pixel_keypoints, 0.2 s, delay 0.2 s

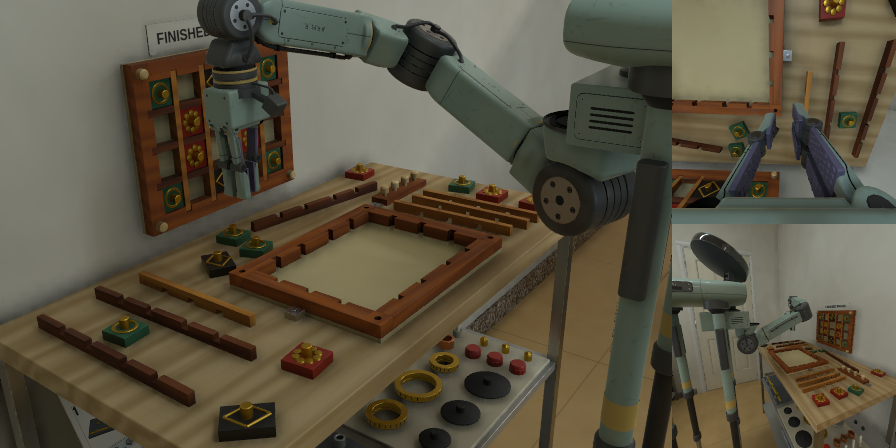R -137 -62 1088, 4 93 38, -59 33 -74, 21. Base. Camera 548, -3 -93 -38

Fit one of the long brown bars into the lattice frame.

R347394479367504481346518480 B500500500
